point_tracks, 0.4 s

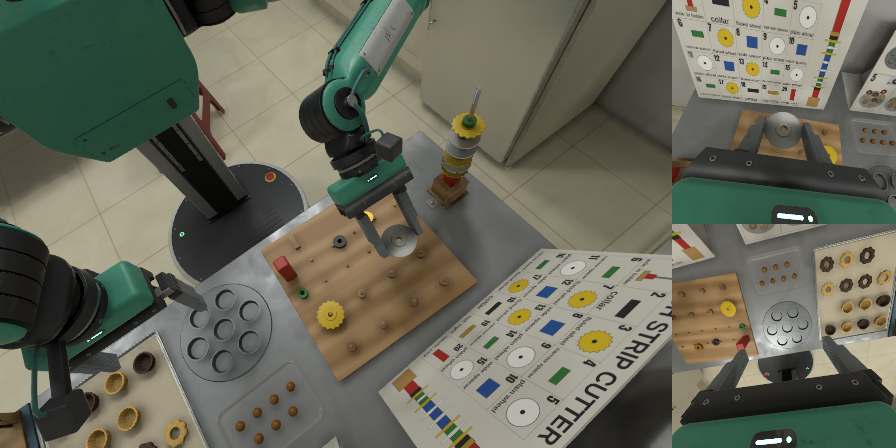R -222 131 427, 12 43 90, -81 56 -16, 110. L 95 21 534, 48 83 28, -83 53 -14, 52. Camera 1457, -13 -43 -90
0: (75.3, 310.6, 0.320)
1: (199.4, 298.7, 0.437)
2: (104.1, 364.0, 0.417)
10: (360.8, 168.2, 0.500)
11: (377.9, 250.0, 0.529)
12: (416.4, 224.2, 0.539)

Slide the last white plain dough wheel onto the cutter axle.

0: (75.8, 310.2, 0.320)
1: (199.8, 298.5, 0.437)
2: (104.5, 363.7, 0.417)
10: (396.9, 84.8, 0.464)
11: (416.1, 175.5, 0.494)
12: (451.0, 152.9, 0.503)
